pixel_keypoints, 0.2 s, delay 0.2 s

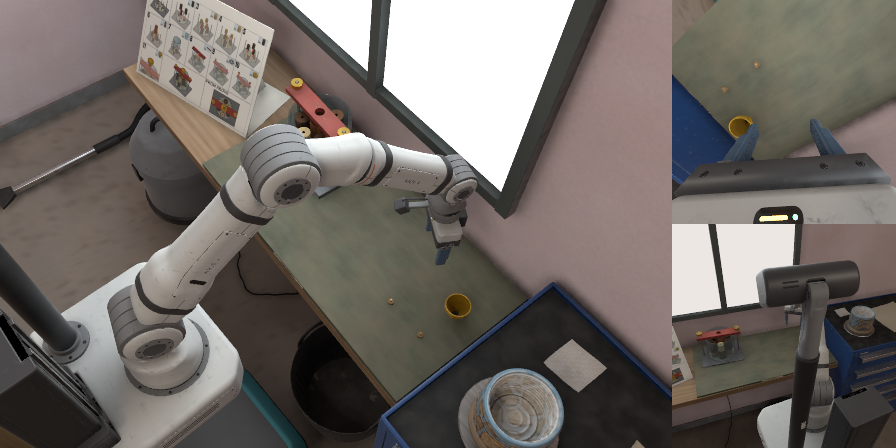R 210 40 1317, -1 54 84, -14 -83 54, 74. Base. Camera 1285, 0 -55 -84

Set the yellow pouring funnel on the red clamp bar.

R632552491628624492614566492
